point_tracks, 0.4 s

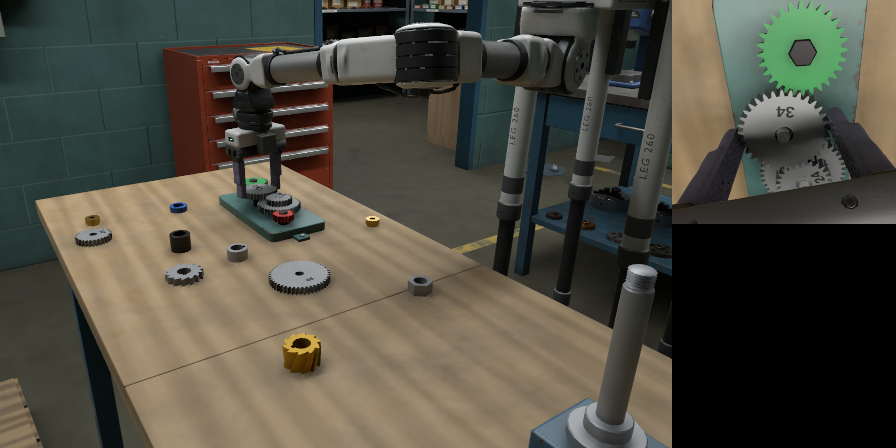R -154 -73 1136, 1 93 37, 74 -25 63, 71. Base. Camera 416, 0 -93 -38
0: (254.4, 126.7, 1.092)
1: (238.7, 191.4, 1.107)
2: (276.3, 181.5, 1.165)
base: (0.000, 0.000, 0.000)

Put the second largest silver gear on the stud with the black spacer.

0: (255.0, 128.9, 1.093)
1: (236.9, 194.1, 1.105)
2: (278.9, 183.0, 1.170)
